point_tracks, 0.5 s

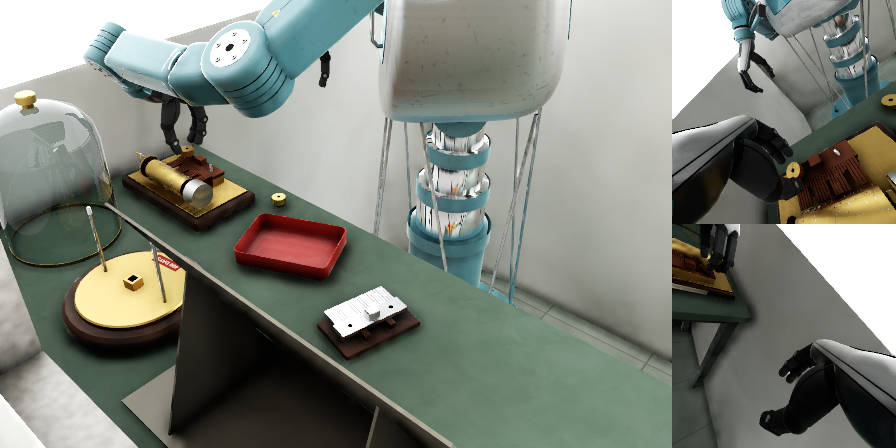R -62 -299 1344, 1 82 57, -98 -12 19, 55, tips 15 12 124, 21 82 126, 4 82 125. L -266 -146 1151, 1 82 57, -50 50 -71, 31, tips 15 -24 124, 24 -70 126, 6 -70 125. Base. Camera 617, -1 -82 -57
0: (302.5, 20.7, 1.276)
1: (322.4, 80.0, 1.337)
2: (287.5, 77.3, 1.351)
3: (0.015, 0.012, 0.124)
4: (0.021, 0.082, 0.126)
5: (0.004, 0.082, 0.125)
10: (174.5, 76.3, 1.082)
11: (175.0, 146.6, 1.133)
12: (194.1, 134.8, 1.169)
13: (0.015, -0.024, 0.124)
14: (0.024, -0.070, 0.126)
15: (0.006, -0.070, 0.125)
base: (0.000, 0.000, 0.000)

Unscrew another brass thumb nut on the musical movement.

0: (302.5, 20.7, 1.276)
1: (322.5, 79.9, 1.337)
2: (287.4, 77.3, 1.351)
3: (0.015, 0.011, 0.124)
4: (0.021, 0.083, 0.126)
10: (175.3, 81.9, 1.089)
11: (171.2, 148.3, 1.150)
12: (199.9, 143.1, 1.165)
14: (0.024, -0.070, 0.125)
